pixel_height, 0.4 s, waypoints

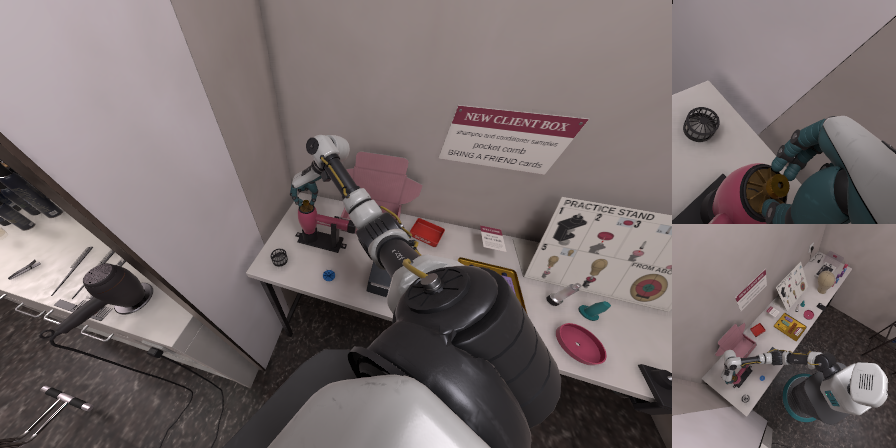R -108 533 606, 1 100 0, -100 1 3, 26, tips 15 26 125, 24 68 125, 6 67 125, -10 42 61, -22 40 56. Base. Head -45 47. Camera 738, 0 73 68, 100 0 0

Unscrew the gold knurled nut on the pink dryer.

R305201205501597500501t500500500i500499500m500500500r500499504l500500503 B500500500 E501499
